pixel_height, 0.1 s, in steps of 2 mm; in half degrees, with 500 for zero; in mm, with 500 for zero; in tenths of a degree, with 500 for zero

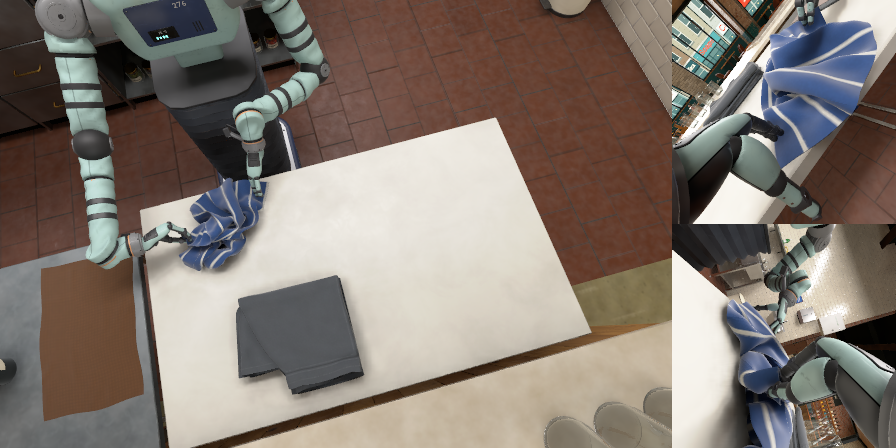R -464 1043 271, 65 75 -7, 62 -48 62, 0, tips 13 31 106, 18 41 105, 4 41 106. L -280 1085 467, 0 100 -5, -6 5 100, 81, tips 12 11 103, 18 -90 104, 4 -91 104. Base. Camera 1943, -4 96 28, 100 4 0

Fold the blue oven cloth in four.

R186237450t505537479i497476486m500488493 L257175428501500500500t500500500i500500500m500504501
